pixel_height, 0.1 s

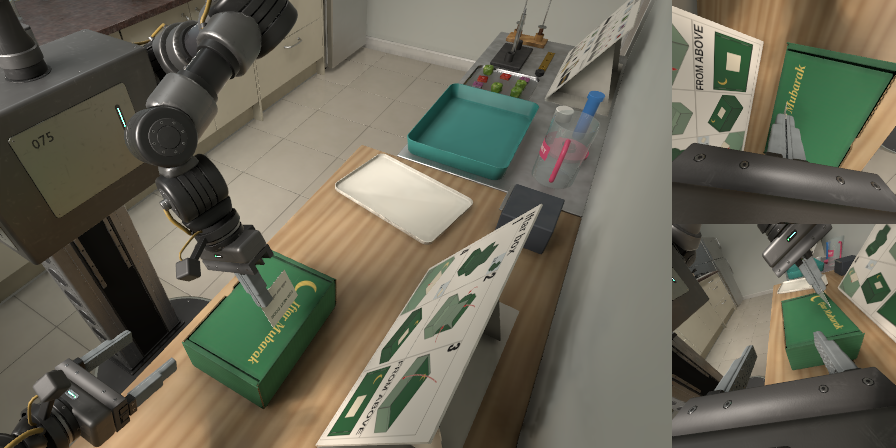R -280 576 313, 48 28 83, 87 0 -50, 80. L -120 570 407, 37 90 -23, -78 44 44, 0. Base. Camera 724, 0 71 71, 100 0 0

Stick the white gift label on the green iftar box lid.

R144353148 L247306153503500501501 B500500500
